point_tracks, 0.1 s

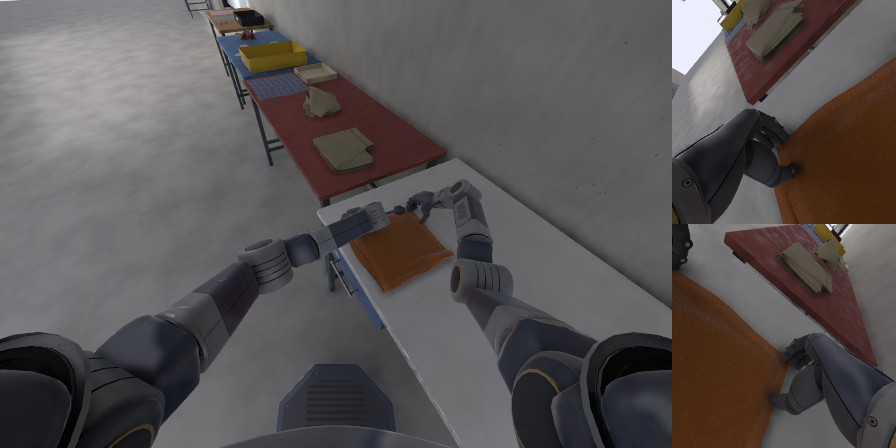R 312 -34 876, 0 62 79, -44 -71 55, 51, tips 15 14 124, 21 80 125, 4 80 125, -13 80 121, -28 82 109. L 81 22 829, 0 63 78, 31 74 -60, 36, tips 14 -21 124, 21 -72 125, 4 -72 125, -13 -73 122, -27 -75 109. Base. Head 0 52. Camera 1483, 0 -62 -78
0: (424.4, 191.9, 0.781)
1: (420.6, 220.6, 0.856)
2: (409.2, 208.2, 0.895)
3: (0.015, 0.014, 0.124)
4: (0.021, 0.080, 0.125)
5: (0.004, 0.080, 0.125)
6: (-0.013, 0.080, 0.121)
7: (-0.028, 0.082, 0.109)
10: (359.6, 207.0, 0.736)
11: (359.8, 234.9, 0.813)
12: (354.3, 223.4, 0.846)
13: (0.014, -0.021, 0.124)
14: (0.021, -0.072, 0.125)
15: (0.004, -0.072, 0.125)
16: (-0.013, -0.073, 0.122)
17: (-0.027, -0.075, 0.109)
base: (0.000, 0.000, 0.000)
head: (0.000, 0.900)

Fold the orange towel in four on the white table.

0: (424.1, 192.3, 0.783)
1: (420.1, 220.5, 0.859)
2: (409.3, 208.9, 0.896)
3: (0.015, 0.018, 0.125)
4: (0.021, 0.077, 0.126)
5: (0.004, 0.076, 0.125)
6: (-0.013, 0.077, 0.121)
7: (-0.028, 0.078, 0.109)
10: (359.3, 207.7, 0.739)
11: (359.2, 235.0, 0.817)
12: (354.1, 224.5, 0.848)
13: (0.015, -0.025, 0.124)
14: (0.021, -0.069, 0.125)
15: (0.004, -0.069, 0.125)
16: (-0.013, -0.070, 0.122)
17: (-0.027, -0.072, 0.109)
head: (-0.002, 0.900)
